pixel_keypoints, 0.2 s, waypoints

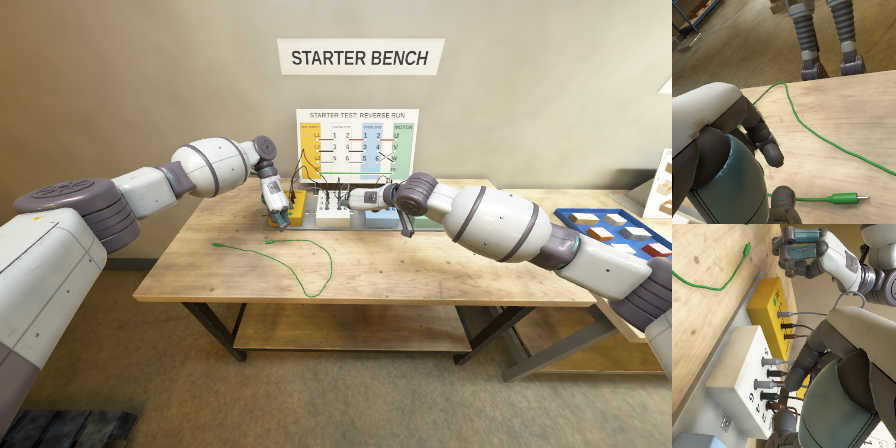R 85 -67 774, 1 -1 100, -99 -11 1, 11, tips 25 36 133, 26 80 135, 8 54 93. L -203 5 790, -4 75 66, -59 -55 59, 11, tips 24 -36 133, 26 -81 135, 9 -54 93. Base. Head 0 43. Camera 621, 0 -73 -68

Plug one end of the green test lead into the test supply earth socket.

R521471510522476508516476508t500500500i500500500m500500501 L437460501439496505444506497t500500500i500500500m500500500 B500500500 E501500
